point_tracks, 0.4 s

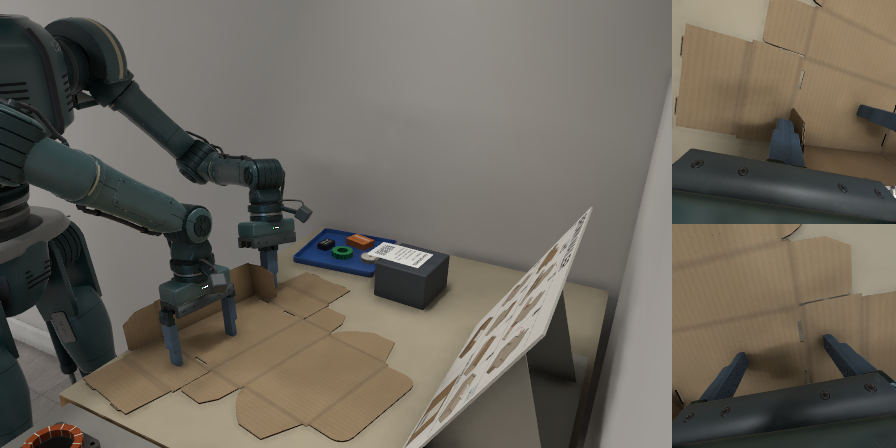R -219 198 958, 6 95 30, -62 27 -74, 104. L -128 113 1120, 5 99 9, -63 10 -77, 0. Base. Camera 1408, 3 -93 -37
0: (193.7, 275.0, 0.922)
1: (231.5, 326.4, 1.003)
2: (172.8, 358.1, 0.912)
10: (265.6, 219.6, 1.109)
11: (265.6, 281.8, 1.112)
12: (273.0, 280.0, 1.127)
base: (0.000, 0.000, 0.000)

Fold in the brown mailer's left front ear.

0: (192.3, 280.5, 0.927)
1: (229.0, 331.0, 1.010)
2: (170.8, 362.9, 0.918)
10: (249.8, 230.7, 1.078)
11: (242.9, 293.6, 1.087)
12: (250.8, 291.9, 1.103)
